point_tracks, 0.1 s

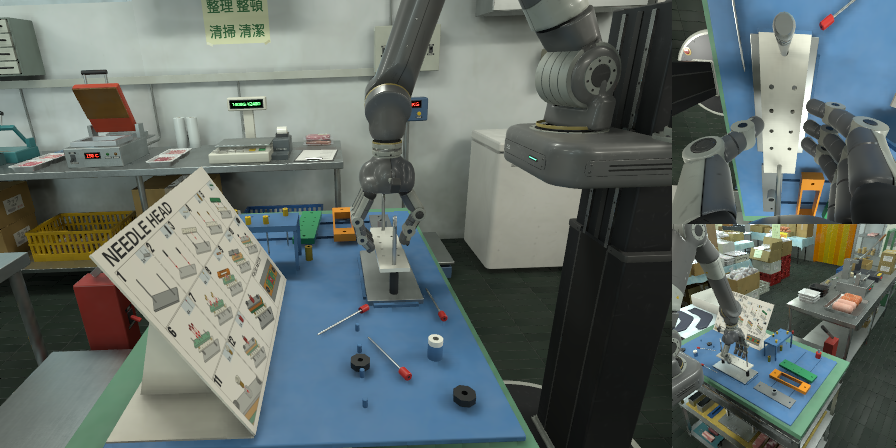R 108 26 914, 3 94 35, -100 3 0, 53, tips 0 -39 176, 30 37 178, 0 37 178, -30 37 178. Base. Camera 458, -3 -94 -35
0: (385.8, 180.7, 0.872)
1: (402.4, 234.4, 0.914)
2: (368.3, 235.5, 0.915)
3: (0.000, -0.039, 0.176)
4: (0.030, 0.037, 0.178)
5: (0.000, 0.037, 0.178)
6: (-0.030, 0.037, 0.178)
base: (0.000, 0.000, 0.000)

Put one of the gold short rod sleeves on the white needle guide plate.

0: (385.8, 178.4, 0.870)
1: (402.5, 232.3, 0.912)
2: (368.2, 233.4, 0.913)
3: (0.000, -0.040, 0.176)
4: (0.030, 0.038, 0.178)
6: (-0.030, 0.038, 0.178)
